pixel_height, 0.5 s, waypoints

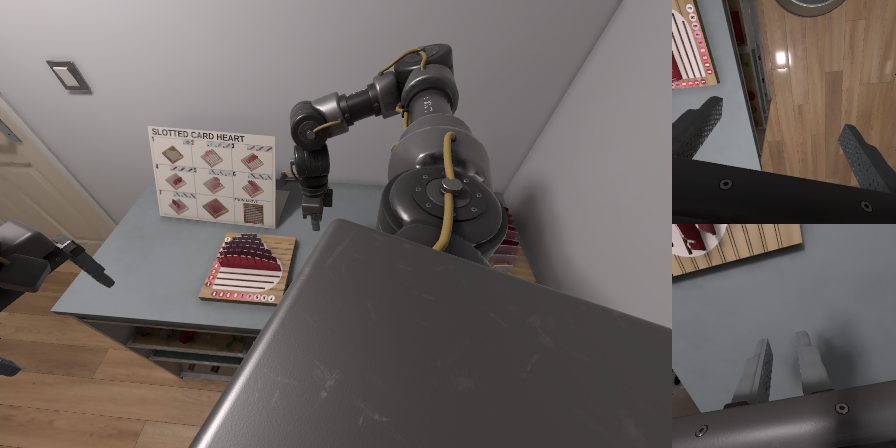R -53 581 512, 0 100 0, 8 0 100, 24. L -344 339 140, 0 100 0, -41 0 -91, 110. Base. Head -66 49. Camera 732, 0 75 66, 100 0 0

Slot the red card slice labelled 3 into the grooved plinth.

R384204153500500499500 L058317394500500500500 B500500500
